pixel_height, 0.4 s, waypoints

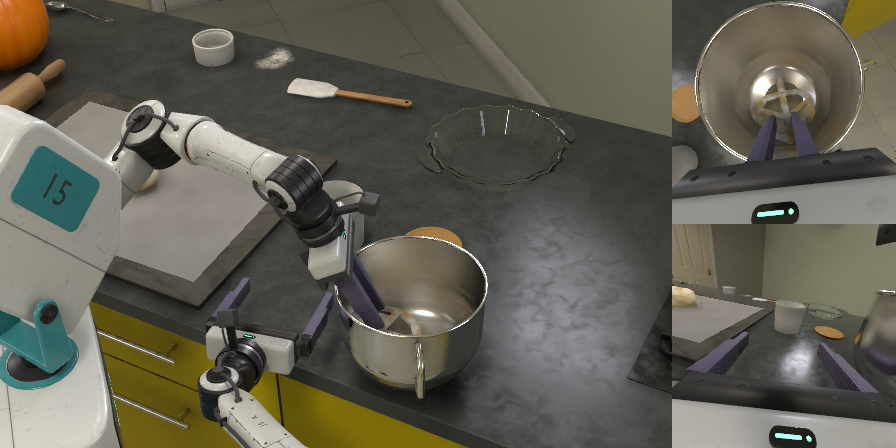R -139 1176 1306, 30 15 94, 95 0 -30, 128. L -1 1126 1204, 39 92 -2, -4 0 -100, 28. Camera 1235, -3 62 78, 100 5 0

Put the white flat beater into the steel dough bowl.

R285294059500500500500 L366270190500500499540
